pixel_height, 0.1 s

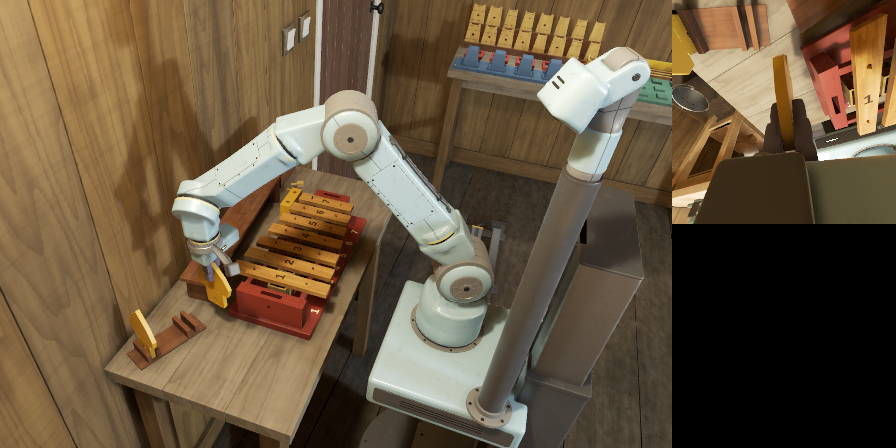R -226 801 822, 2 100 5, 55 -5 84, 9. Base. Camera 979, 3 62 78, 100 -5 0

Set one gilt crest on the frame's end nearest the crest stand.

R233266199505487496491 B500500500
